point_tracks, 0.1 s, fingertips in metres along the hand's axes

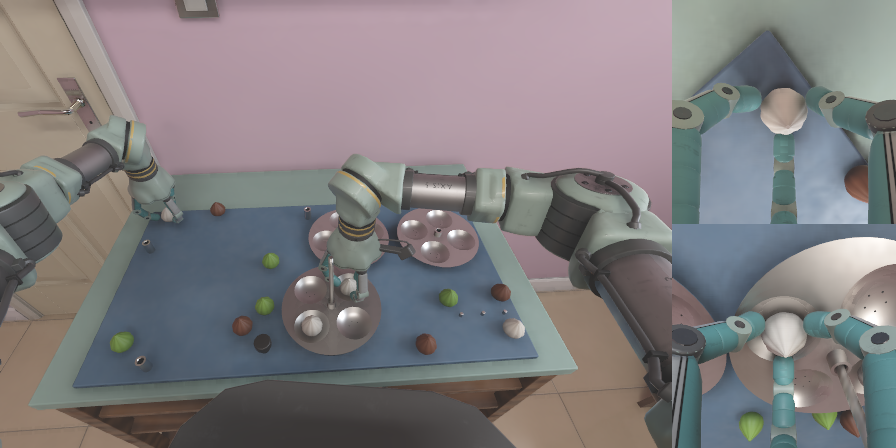R 27 115 637, -4 72 70, -65 51 -56, 34, tips 0 -25 147, 21 13 147, -22 12 147. L -419 -29 809, -9 54 83, 7 -83 55, 38, tips 0 27 147, 24 -14 146, -23 -13 147. Base. Camera 598, 0 -69 -72
0: (353.7, 240.2, 0.553)
1: (357.5, 273.8, 0.652)
2: (340.1, 290.6, 0.622)
3 thumb: (0.000, -0.025, 0.147)
4 index: (0.021, 0.013, 0.147)
5 middle: (-0.022, 0.012, 0.147)
10: (147.8, 179.9, 0.709)
11: (170.7, 202.2, 0.825)
12: (162.3, 221.2, 0.793)
13 thumb: (0.000, 0.027, 0.147)
14 index: (0.024, -0.014, 0.146)
15 middle: (-0.023, -0.013, 0.147)
base: (0.000, 0.000, 0.000)

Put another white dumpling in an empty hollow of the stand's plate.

0: (358.4, 230.1, 0.544)
1: (362.9, 264.2, 0.645)
2: (342.2, 284.0, 0.609)
3 thumb: (0.000, -0.031, 0.147)
4 index: (0.026, 0.016, 0.147)
5 middle: (-0.027, 0.015, 0.147)
10: (148.0, 180.3, 0.710)
11: (170.2, 203.8, 0.824)
12: (163.1, 220.0, 0.797)
13 thumb: (0.000, 0.022, 0.147)
14 index: (0.021, -0.012, 0.146)
15 middle: (-0.018, -0.010, 0.147)
